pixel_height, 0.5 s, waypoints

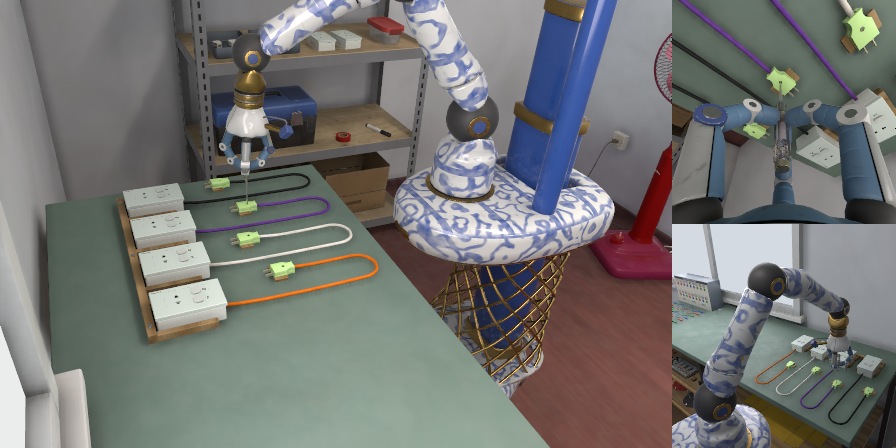R -165 586 1107, -8 100 -2, -82 -7 -57, 8, tips 0 -13 132, 9 5 131, -11 5 131. Base. Camera 686, 3 54 84, 100 -5 0

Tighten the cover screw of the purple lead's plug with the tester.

R244171095500500500492t499516490i488491490m520484478 B500500500
